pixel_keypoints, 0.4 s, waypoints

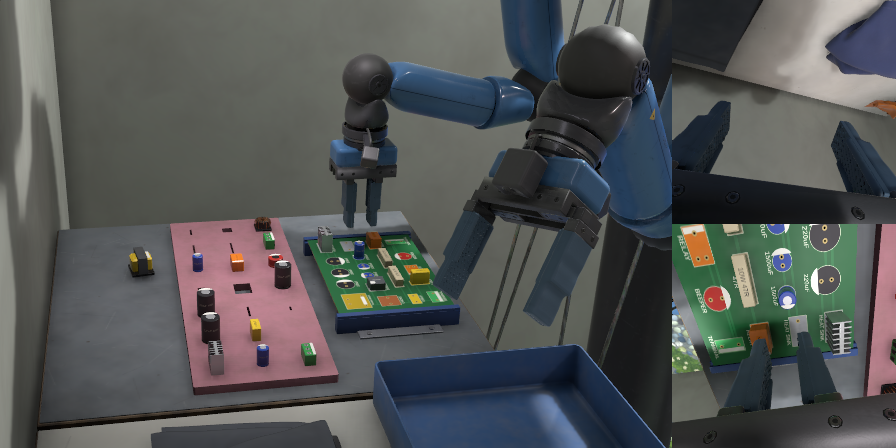R 38 -11 1554, -4 92 40, -97 6 -24, 26. L 132 57 825, -46 87 -19, 61 15 -78, 94. Base. Camera 700, 3 -91 -41

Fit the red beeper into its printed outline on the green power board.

R444407476460512482425521472 L714418500707624500608582500 B500500500
